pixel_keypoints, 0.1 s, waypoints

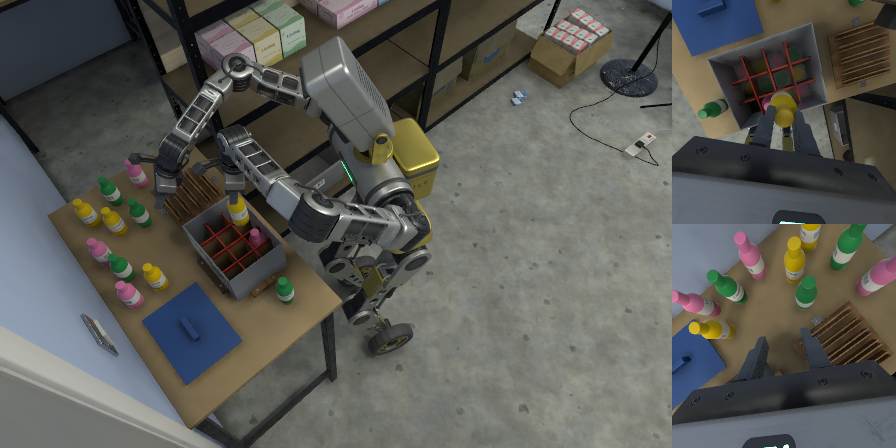R -516 -77 1362, -46 57 68, -26 -82 51, 46. L -273 -76 1245, -19 55 81, -20 -83 52, 25. Base. Camera 1295, -2 -53 -85

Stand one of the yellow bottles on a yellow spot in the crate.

R321416505315470505312444505 L396406505395442504396458507 B500500500
